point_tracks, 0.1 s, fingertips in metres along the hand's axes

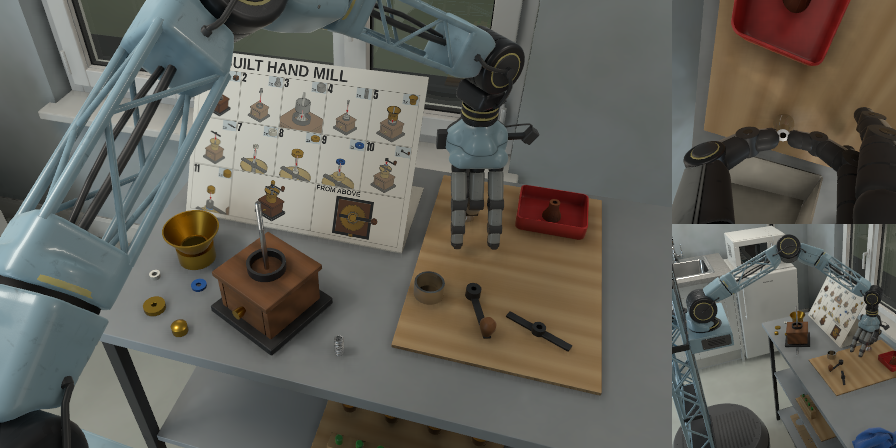R 236 -40 1131, 3 75 66, -1 66 -75, 9, tips 0 -18 158, 30 99 175, 0 14 160, -30 95 176. Base. Camera 769, -3 -75 -66
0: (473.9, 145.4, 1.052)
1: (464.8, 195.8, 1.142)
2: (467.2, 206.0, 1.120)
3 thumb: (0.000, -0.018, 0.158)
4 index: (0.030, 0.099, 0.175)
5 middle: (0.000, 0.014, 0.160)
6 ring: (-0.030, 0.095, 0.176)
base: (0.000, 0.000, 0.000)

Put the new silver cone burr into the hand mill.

0: (474.4, 142.6, 1.048)
1: (465.5, 194.9, 1.135)
2: (467.2, 202.0, 1.120)
3 thumb: (0.000, -0.014, 0.155)
5 middle: (0.000, 0.007, 0.156)
